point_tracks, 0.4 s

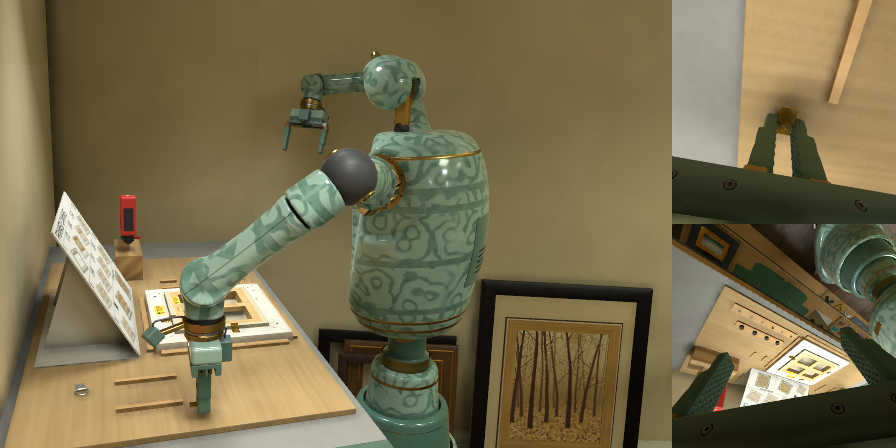R -104 -238 1954, -18 97 -15, 94 12 -32, 110. L -223 300 1049, -6 97 22, -28 -23 93, 15. Base. Camera 1450, 5 -97 -22
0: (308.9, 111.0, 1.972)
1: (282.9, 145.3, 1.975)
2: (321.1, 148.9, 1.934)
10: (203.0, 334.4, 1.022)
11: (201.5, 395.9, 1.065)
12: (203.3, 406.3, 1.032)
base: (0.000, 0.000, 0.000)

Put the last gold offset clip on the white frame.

0: (309.0, 111.0, 1.973)
1: (283.0, 145.4, 1.975)
2: (321.2, 148.9, 1.934)
10: (216.6, 303.1, 1.103)
11: (215.2, 363.2, 1.139)
12: (216.5, 368.1, 1.120)
